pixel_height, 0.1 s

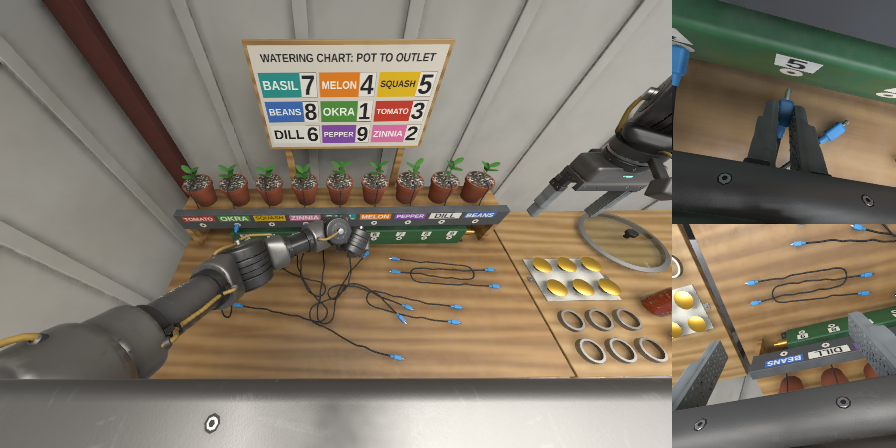R 465 341 304, 0 100 0, -100 0 0, 110. L 51 717 456, -1 87 48, 100 0 2, 12. Base. Head 0 52. Camera 782, 0 79 62, 100 0 0

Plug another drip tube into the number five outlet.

R563209441 L349245057500500500488 B500500500
